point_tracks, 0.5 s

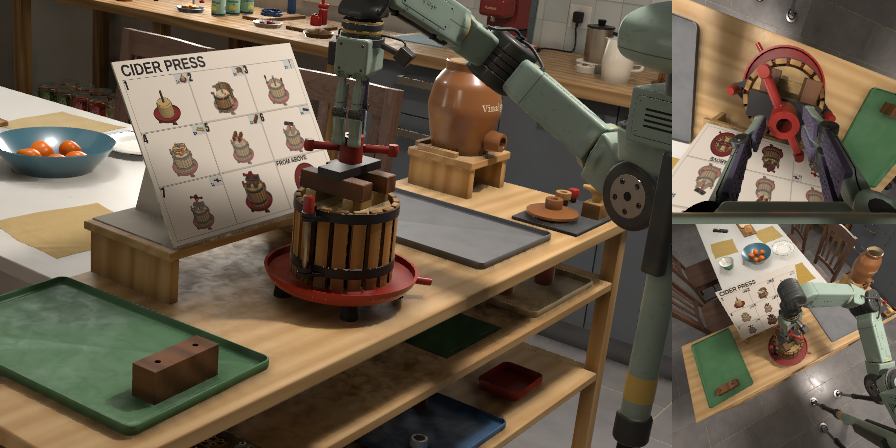R 27 -146 1666, -8 95 31, -35 27 -90, 46. Base. Camera 657, 8 -95 -31
0: (358.9, 53.0, 1.629)
1: (359.0, 125.7, 1.696)
2: (345.0, 133.7, 1.636)
base: (0.000, 0.000, 0.000)

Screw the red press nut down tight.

0: (358.1, 62.2, 1.633)
1: (354.0, 136.7, 1.683)
2: (348.8, 140.1, 1.659)
